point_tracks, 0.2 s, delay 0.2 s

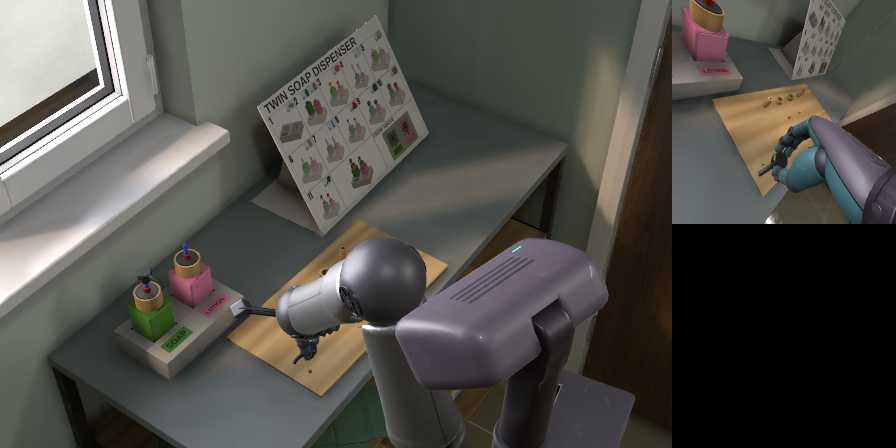R -47 207 1665, 1 74 67, 15 -66 73, 19, tips 14 29 125, 24 62 126, 6 64 125, -10 43 56, -22 42 51. Base. Camera 1354, -1 -74 -67
0: (305.3, 295.6, 1.585)
1: (305.6, 352.9, 1.651)
2: (309.4, 335.7, 1.679)
3: (0.014, 0.029, 0.125)
4: (0.024, 0.062, 0.126)
5: (0.006, 0.064, 0.125)
6: (-0.010, 0.043, 0.056)
7: (-0.022, 0.042, 0.051)
base: (0.000, 0.000, 0.000)

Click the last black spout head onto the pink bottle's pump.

0: (277.8, 265.4, 1.585)
1: (282.6, 320.7, 1.657)
2: (280.4, 310.6, 1.674)
3: (0.016, 0.046, 0.120)
4: (0.022, 0.054, 0.123)
5: (0.006, 0.058, 0.123)
6: (-0.011, 0.044, 0.055)
7: (-0.021, 0.041, 0.051)
